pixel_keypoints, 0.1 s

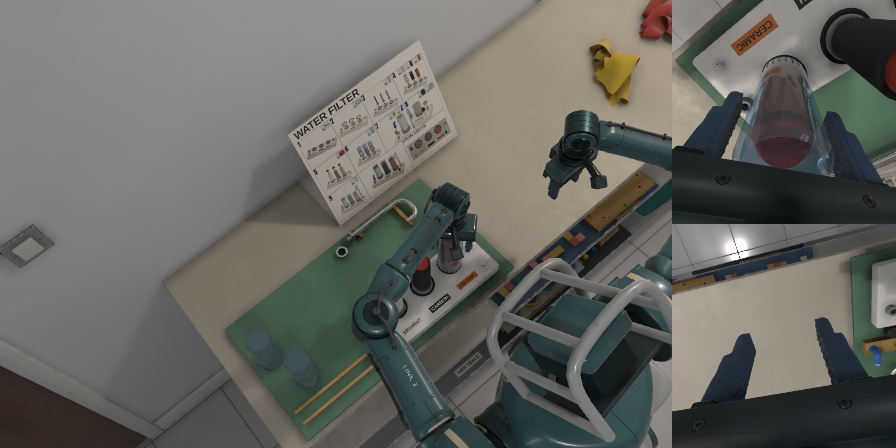R 502 -86 1486, 13 46 88, -78 60 -20, 54. L 264 48 1560, 14 46 88, -98 -8 19, 71. Base. Camera 2393, -13 -46 -88

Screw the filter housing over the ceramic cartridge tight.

R734396500 L613494500594539494630520506 B500500500
